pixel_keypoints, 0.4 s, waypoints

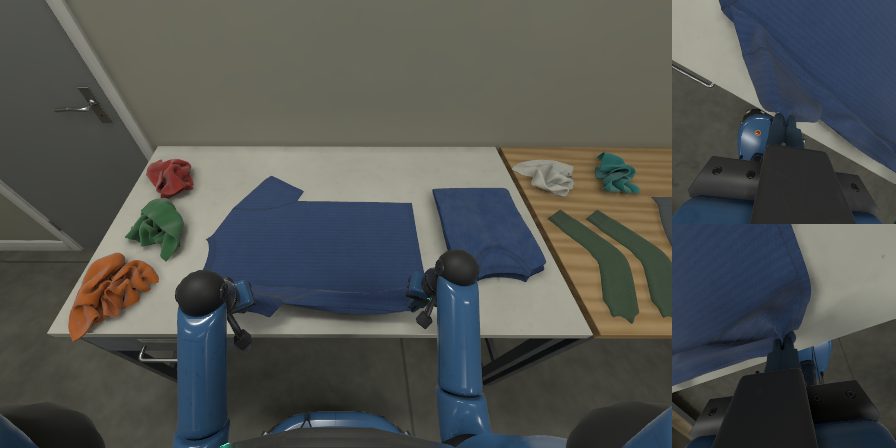R 201 202 760, -14 52 84, 94 33 -4, 4. L -219 190 694, 0 35 94, 92 -36 14, 5. Base. Head 0 52. Camera 1624, 0 -62 -79

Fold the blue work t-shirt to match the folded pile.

R599611494575631494580635494 L384651467409653470396666464 B500500500
